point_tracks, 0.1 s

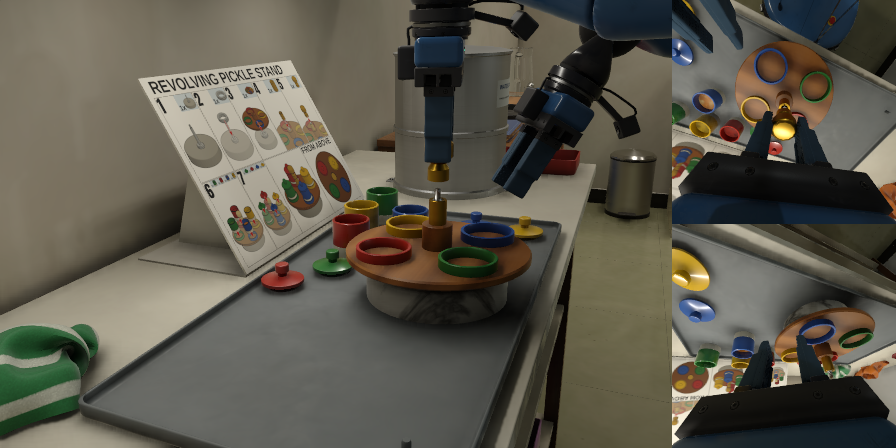R 229 -55 813, -49 84 22, 8 30 -95, 35. L 118 -87 712, 3 95 30, -21 30 -93, 33. Base. Camera 324, -3 -95 -30
0: (562.5, 99.6, 0.786)
1: (502.8, 175.9, 0.839)
2: (517.7, 185.7, 0.786)
10: (439.9, 38.0, 0.676)
11: (436.3, 151.4, 0.688)
12: (439.0, 142.7, 0.737)
base: (0.000, 0.000, 0.000)

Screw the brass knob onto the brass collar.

0: (562.5, 99.5, 0.786)
1: (503.0, 175.9, 0.839)
2: (517.8, 185.7, 0.786)
10: (439.8, 39.9, 0.675)
11: (436.6, 152.3, 0.692)
12: (438.8, 145.3, 0.732)
